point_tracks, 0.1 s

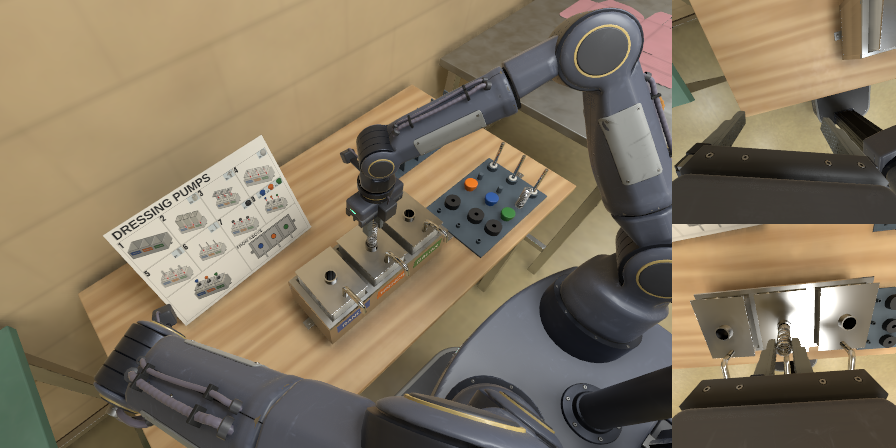R 79 5 806, 4 56 83, 76 -55 33, 22. L -179 263 559, 5 55 84, 94 -31 15, 110. Base. Camera 906, -5 -55 -83
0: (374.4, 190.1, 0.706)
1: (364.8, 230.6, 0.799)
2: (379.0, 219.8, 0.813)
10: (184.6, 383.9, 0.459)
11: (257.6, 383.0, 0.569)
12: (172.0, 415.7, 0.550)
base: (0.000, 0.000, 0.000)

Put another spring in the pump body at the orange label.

0: (374.0, 191.8, 0.710)
1: (368.2, 229.0, 0.807)
2: (375.0, 223.9, 0.813)
10: (184.6, 383.9, 0.459)
11: (257.5, 383.0, 0.569)
12: (171.9, 415.7, 0.550)
base: (0.000, 0.000, -0.001)
